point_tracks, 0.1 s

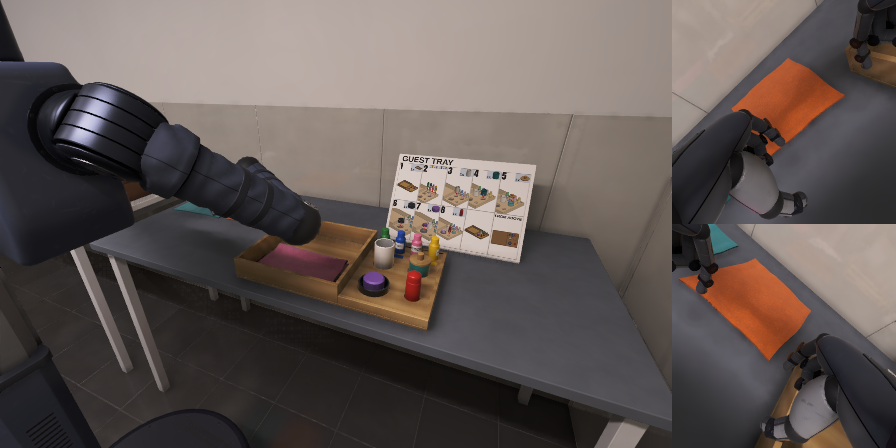R -238 -22 1056, -7 89 46, 27 -43 86, 41, tips 15 8 124, 15 85 125, 6 43 74, -10 40 66, -21 39 60. L -397 -56 1133, 9 92 38, -64 35 -69, 41, tips 15 -8 124, 15 -86 126, 7 -44 74, -10 -40 66, -21 -39 59. Base. Camera 534, -2 -90 -43
0: (261.7, 182.0, 1.001)
1: (258.7, 220.1, 1.030)
2: (267.3, 212.6, 1.082)
3: (0.015, 0.008, 0.124)
4: (0.015, 0.085, 0.125)
5: (0.006, 0.043, 0.074)
6: (-0.010, 0.040, 0.066)
7: (-0.021, 0.039, 0.060)
10: (215.3, 174.3, 1.087)
11: (215.3, 210.1, 1.112)
12: (230.5, 204.7, 1.154)
13: (0.015, -0.008, 0.124)
14: (0.015, -0.086, 0.126)
15: (0.007, -0.044, 0.074)
16: (-0.010, -0.040, 0.066)
17: (-0.021, -0.039, 0.059)
base: (0.000, 0.000, 0.000)

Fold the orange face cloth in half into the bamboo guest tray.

0: (253.6, 182.7, 1.022)
1: (251.2, 220.0, 1.052)
2: (260.1, 212.5, 1.104)
5: (0.006, 0.043, 0.075)
10: (209.3, 174.7, 1.109)
11: (209.8, 209.7, 1.135)
12: (224.9, 204.3, 1.177)
13: (0.015, -0.008, 0.125)
14: (0.015, -0.085, 0.125)
15: (0.007, -0.044, 0.073)
17: (-0.022, -0.039, 0.059)
